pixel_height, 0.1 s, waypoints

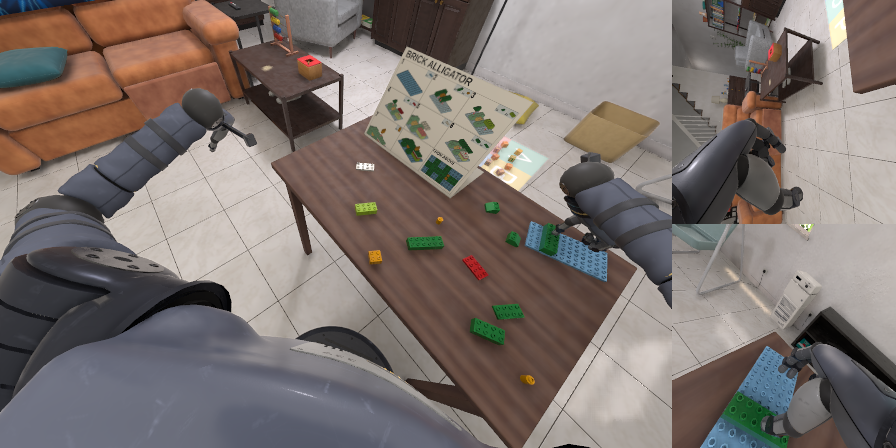R 627 513 282, 15 99 3, 85 -11 -51, 61, tips 17 6 125, 24 82 125, 6 82 125, -10 41 66, -21 39 59. L -350 430 568, -56 82 11, -19 0 -98, 34, tips 15 -13 124, 15 -80 125, 6 -44 74, -10 -40 66, -21 -39 59. Base. Camera 572, 0 84 54, 100 0 0

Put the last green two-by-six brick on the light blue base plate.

R566233081499470501496t498505499i500500500m500500500r500500500l500500500 L218140142500501500501t500501500i500500500m500500500r500500500l499500500 B500500500
